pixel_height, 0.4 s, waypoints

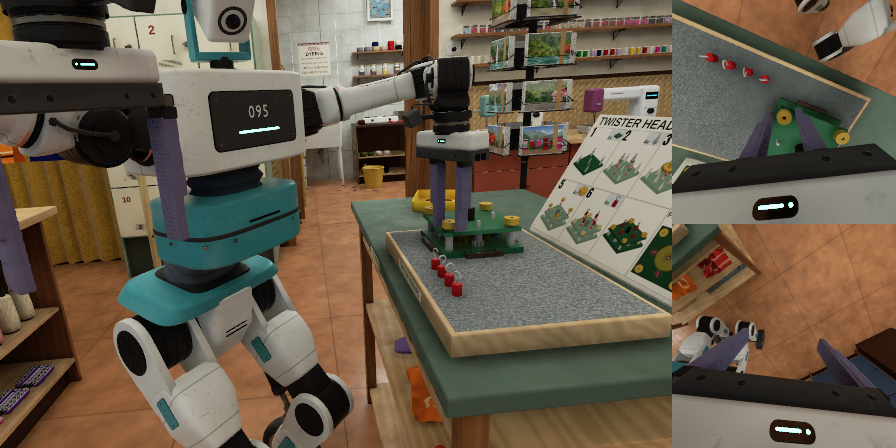R -208 115 361, 0 100 0, -57 0 -82, 128. L 199 232 776, 0 100 0, -56 0 83, 42. Base. Camera 333, -2 28 96, 100 6 0

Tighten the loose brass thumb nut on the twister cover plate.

R108247219 L449221102500389500500 B500500500
